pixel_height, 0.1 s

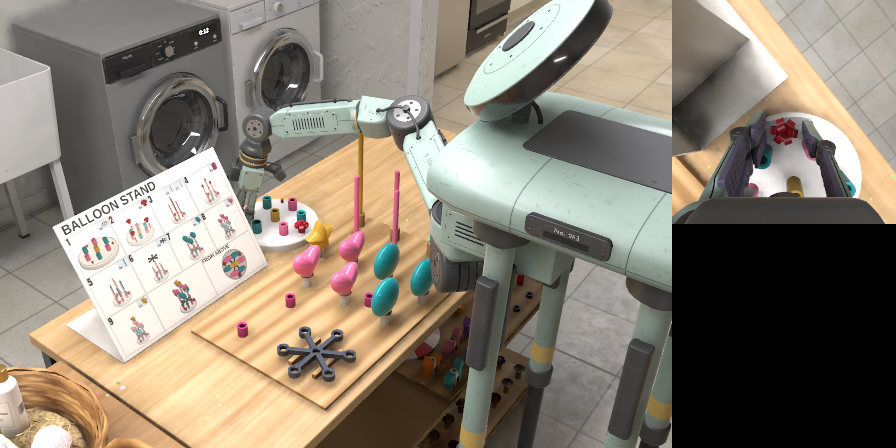R -238 1008 1610, -26 97 -6, -20 0 98, 46. Base. Camera 1068, 0 54 84, 100 1 0

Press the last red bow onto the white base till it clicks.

R239213066500500500500
